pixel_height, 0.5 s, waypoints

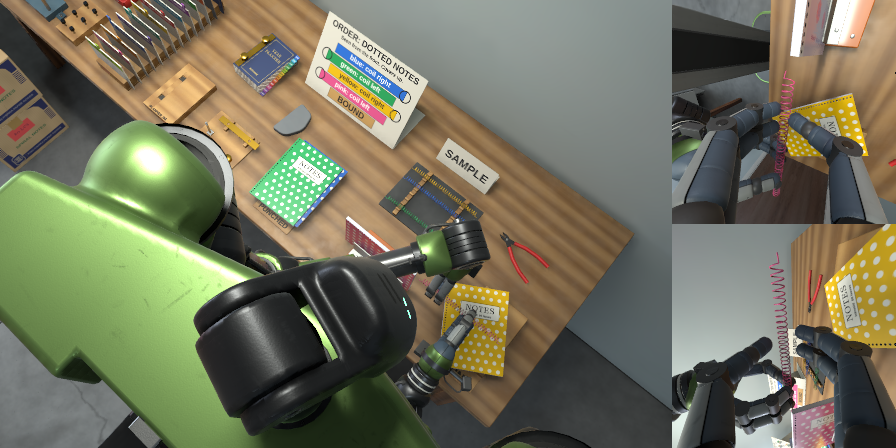R 265 1166 214, 63 24 74, -13 97 -21, 25, tips 0 -22 145, 12 20 146, -12 21 146. L 211 1164 275, -23 91 -34, 61 41 68, 8, tips 0 13 145, 12 -11 146, -12 -12 146. Base. Camera 1336, -1 94 35, 100 1 0

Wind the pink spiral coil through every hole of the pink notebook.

R466319170500500500499t500500500i500500500m500500500 L437291172535497470492t500492496i500507497m500507497 B500500500
